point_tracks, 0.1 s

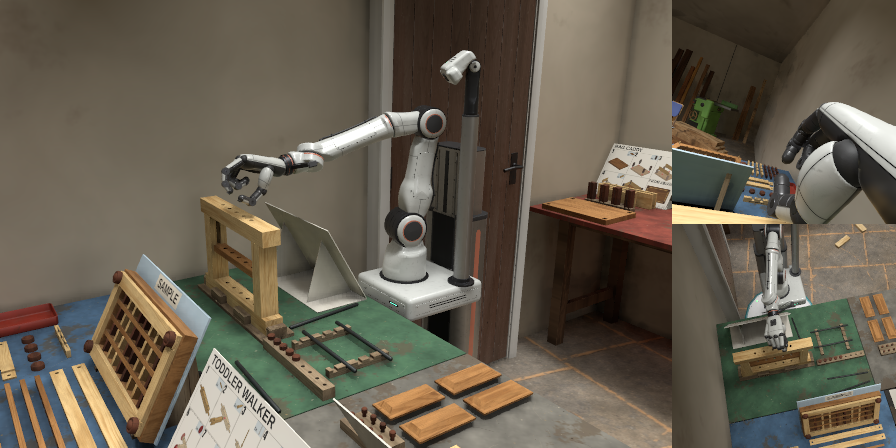R -298 -75 1804, -50 82 -29, -74 -58 -35, 7, tips 24 46 155, 25 87 157, 9 62 105, -14 57 94, -30 55 84. Base. Camera 1595, 0 -96 -29
0: (254.2, 164.4, 1.839)
1: (235.7, 199.9, 1.809)
2: (228.2, 194.4, 1.800)
3: (0.024, 0.046, 0.155)
4: (0.025, 0.087, 0.157)
5: (0.009, 0.062, 0.105)
6: (-0.014, 0.057, 0.094)
7: (-0.030, 0.055, 0.084)
base: (0.000, 0.000, 0.000)

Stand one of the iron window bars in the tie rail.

0: (255.3, 165.6, 1.812)
1: (236.8, 201.4, 1.777)
2: (229.8, 195.6, 1.764)
3: (0.024, 0.045, 0.154)
5: (0.009, 0.062, 0.106)
